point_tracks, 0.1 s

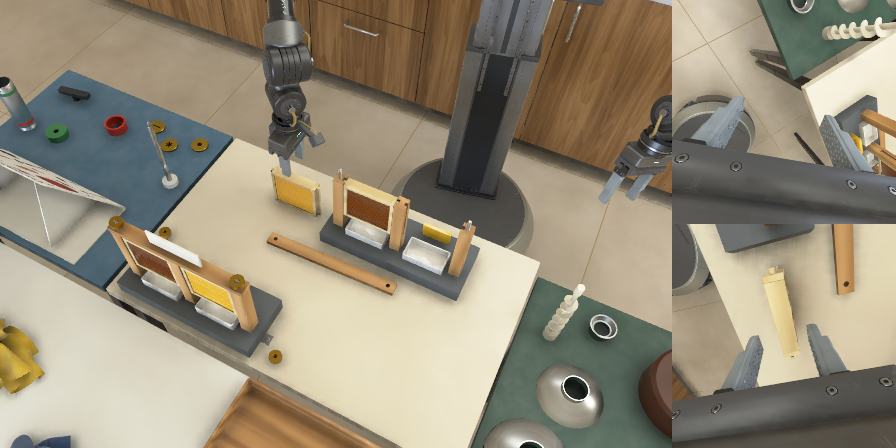R -101 -145 1382, 2 58 82, -47 73 -50, 51. L 621 -63 1289, -26 75 60, -87 9 -49, 86. Base. Camera 1210, -1 -58 -82
0: (288.0, 125.0, 1.284)
1: (299.5, 151.4, 1.399)
2: (284.5, 171.6, 1.364)
10: (650.0, 149.2, 1.216)
11: (602.3, 196.2, 1.263)
12: (632.9, 192.9, 1.315)
base: (0.000, 0.000, 0.000)

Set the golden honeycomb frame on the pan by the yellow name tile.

0: (288.4, 126.5, 1.288)
1: (299.8, 152.8, 1.404)
2: (284.7, 172.9, 1.368)
10: (650.1, 149.0, 1.216)
11: (602.4, 196.0, 1.263)
12: (632.9, 192.7, 1.315)
